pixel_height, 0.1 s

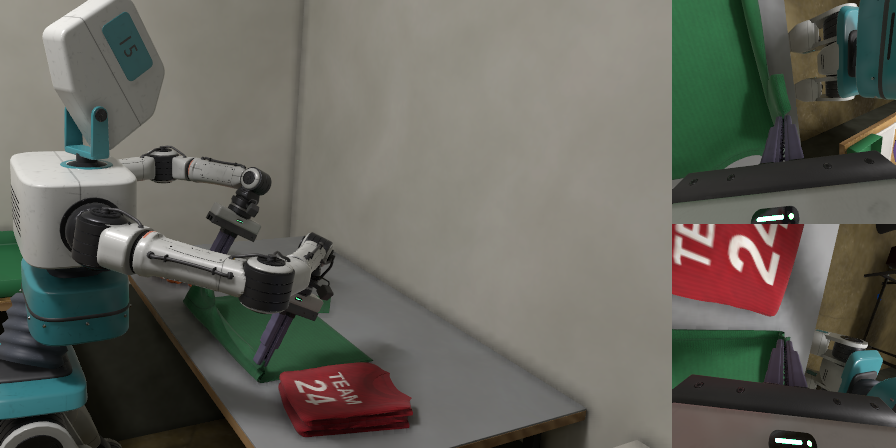R -106 677 1336, -38 90 -21, -79 -43 -44, 3. L -279 603 1647, -41 88 -23, -77 -47 -43, 3. Base. Camera 725, 2 27 96, 100 -8 0

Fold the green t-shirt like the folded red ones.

R260358049500500500499 L206271122500500500498 B501500500
